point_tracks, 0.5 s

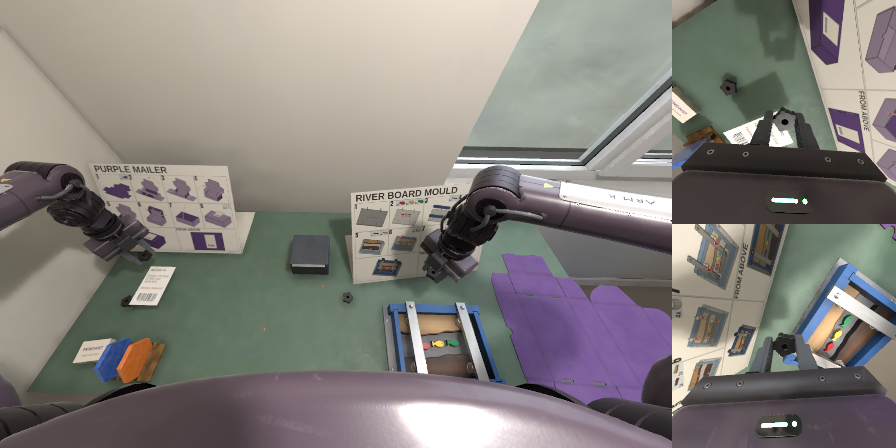R 253 127 586, -1 61 79, 53 67 -52, 31. L -557 92 649, 0 61 79, 50 -69 53, 31. Base. Head 0 52. Camera 693, 1 -61 -79
0: (450.9, 247.5, 0.491)
1: (424.7, 264.1, 0.599)
2: (439.3, 279.3, 0.573)
10: (109.6, 230.5, 0.554)
11: (150.8, 248.1, 0.662)
12: (134.1, 261.4, 0.636)
base: (0.000, 0.000, 0.000)
head: (0.001, 0.909)

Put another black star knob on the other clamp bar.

0: (453.2, 248.5, 0.489)
1: (428.1, 266.7, 0.594)
2: (439.0, 278.1, 0.575)
10: (109.3, 230.6, 0.549)
11: (148.8, 249.8, 0.655)
12: (136.1, 259.9, 0.634)
base: (-0.070, -0.112, -0.001)
